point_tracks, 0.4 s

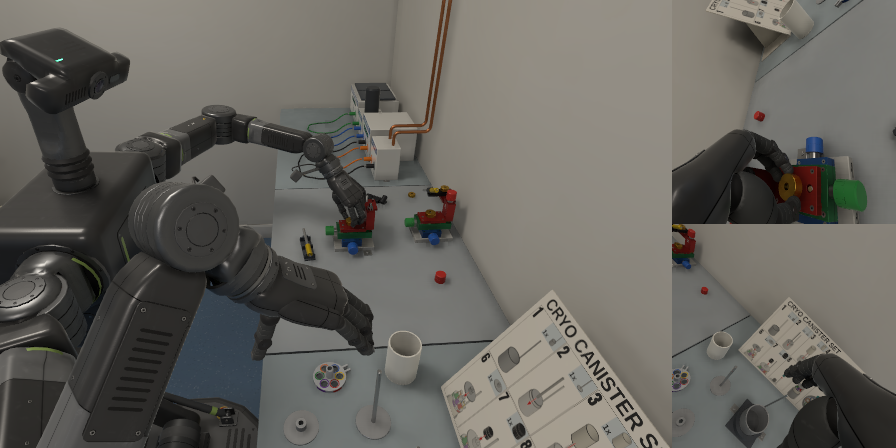R -32 137 483, -2 82 57, 96 -14 24, 96, tips 15 -12 123, 21 106 124, 4 106 125, -13 107 122, -28 104 102. L 40 -16 1186, 17 71 69, -64 -45 62, 24, tips 16 -30 123, 23 -68 125, 6 -69 125, -10 -40 65, -21 -39 59. Base. Camera 746, 2 -82 -57
0: (305.9, 261.0, 0.414)
1: (258.6, 349.9, 0.469)
2: (355.0, 329.3, 0.496)
3: (0.015, -0.012, 0.123)
4: (0.021, 0.106, 0.124)
5: (0.004, 0.106, 0.125)
6: (-0.013, 0.107, 0.122)
7: (-0.028, 0.104, 0.102)
10: (342.5, 185.5, 1.103)
11: (344.0, 214.2, 1.199)
12: (354.0, 221.0, 1.172)
13: (0.016, -0.030, 0.123)
14: (0.023, -0.068, 0.125)
15: (0.006, -0.069, 0.125)
16: (-0.010, -0.040, 0.065)
17: (-0.021, -0.039, 0.059)
base: (0.000, 0.000, 0.000)

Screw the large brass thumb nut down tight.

0: (306.3, 260.4, 0.415)
1: (259.0, 349.3, 0.470)
2: (355.3, 328.7, 0.497)
10: (340.4, 182.0, 1.121)
11: (349.5, 214.9, 1.198)
12: (349.5, 220.2, 1.176)
13: (0.018, -0.060, 0.111)
14: (0.021, -0.052, 0.120)
15: (0.006, -0.053, 0.119)
16: (-0.010, -0.040, 0.063)
17: (-0.021, -0.039, 0.057)
